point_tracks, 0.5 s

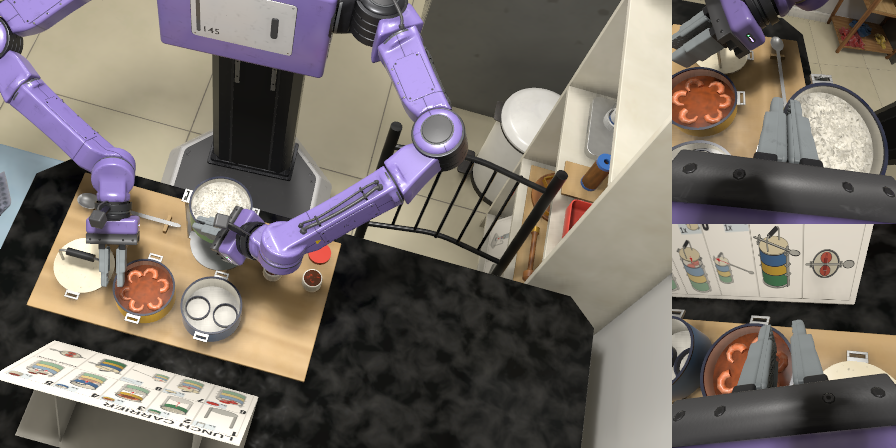R -432 107 1642, -5 99 16, -99 -3 -12, 19. L -253 4 1618, -76 -19 62, 47 -82 33, 5. Base. Camera 2426, 12 -43 -89
0: (112.4, 217.2, 1.623)
1: (122.0, 278.5, 1.645)
2: (101.5, 278.1, 1.640)
10: (246.2, 237.3, 1.544)
11: (205.7, 219.6, 1.622)
12: (198.9, 230.4, 1.614)
base: (0.000, 0.000, 0.000)

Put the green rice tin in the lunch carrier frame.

0: (112.5, 217.0, 1.623)
1: (122.1, 278.4, 1.644)
2: (101.6, 277.9, 1.640)
10: (245.7, 247.9, 1.587)
11: (205.7, 230.9, 1.665)
12: (200.5, 239.4, 1.658)
